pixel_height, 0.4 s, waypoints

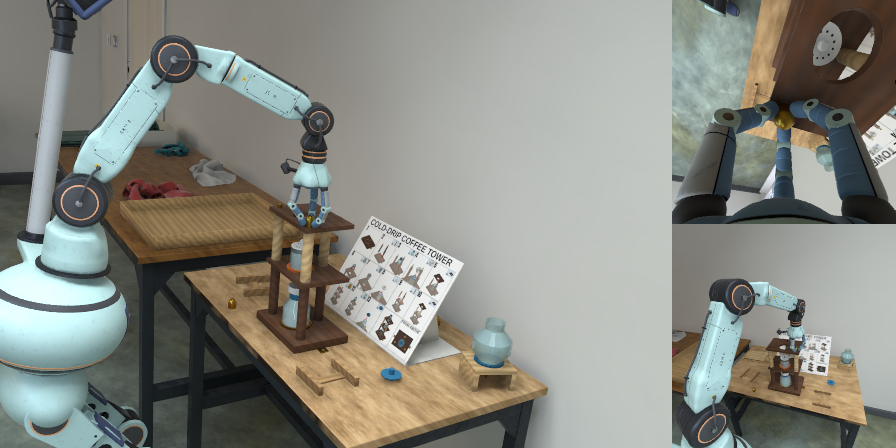R -21 491 1586, 1 100 0, 93 -1 38, 17, tips 0 -15 146, 14 8 146, -15 9 146. Base. Camera 839, 3 30 95, 100 -9 0

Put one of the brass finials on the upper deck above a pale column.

R308219348500500500505t500497500i503502500m497502500 B500500500
